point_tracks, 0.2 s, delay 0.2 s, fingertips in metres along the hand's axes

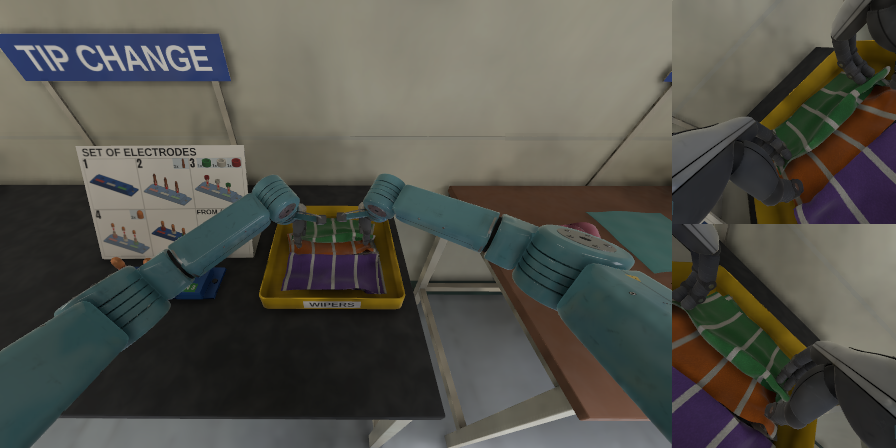R 81 31 675, 0 77 63, 0 -63 77, 31, tips 15 24 125, 21 70 126, 4 70 125. L -98 37 661, 0 78 63, 0 63 -78, 31, tips 15 -24 124, 21 -70 125, 4 -70 125. Base. Head 0 43. Camera 535, 0 -73 -68
0: (367.5, 198.0, 0.599)
1: (364.6, 240.3, 0.655)
2: (363.0, 228.1, 0.695)
3 thumb: (0.015, 0.024, 0.125)
4 index: (0.021, 0.070, 0.126)
5 middle: (0.004, 0.070, 0.125)
10: (294.6, 199.9, 0.585)
11: (298.1, 243.0, 0.641)
12: (300.3, 230.4, 0.681)
13 thumb: (0.015, -0.024, 0.124)
14 index: (0.021, -0.070, 0.125)
15 middle: (0.004, -0.070, 0.125)
base: (0.000, 0.000, 0.000)
head: (-0.001, 0.751)

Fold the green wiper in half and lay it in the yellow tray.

0: (370.4, 202.2, 0.572)
1: (367.3, 245.9, 0.628)
2: (365.4, 232.7, 0.668)
10: (291.5, 204.1, 0.561)
11: (295.4, 248.3, 0.618)
12: (297.9, 234.8, 0.658)
13 thumb: (0.015, -0.024, 0.125)
14 index: (0.021, -0.071, 0.126)
